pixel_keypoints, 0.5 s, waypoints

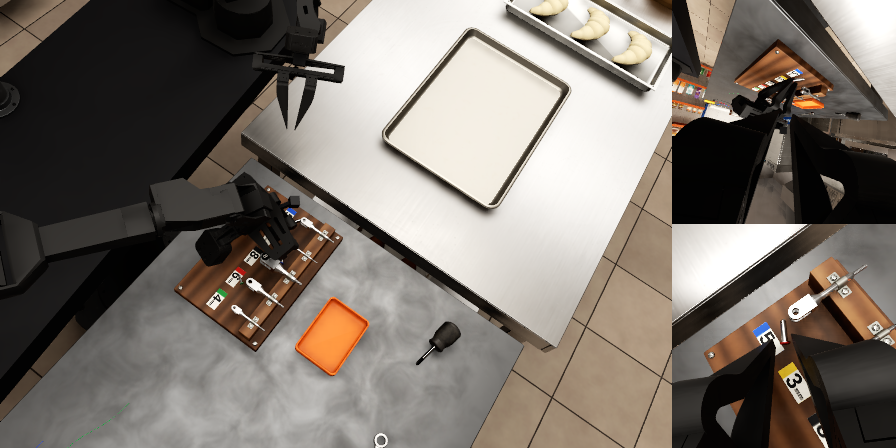R -87 -2 966, 30 13 94, 56 78 -29, 17. L -75 -171 935, -14 98 13, 99 13 9, 12. Camera 909, 13 -42 -90

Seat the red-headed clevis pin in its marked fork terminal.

R419483505443485505456513504 L464239500464349500446345500
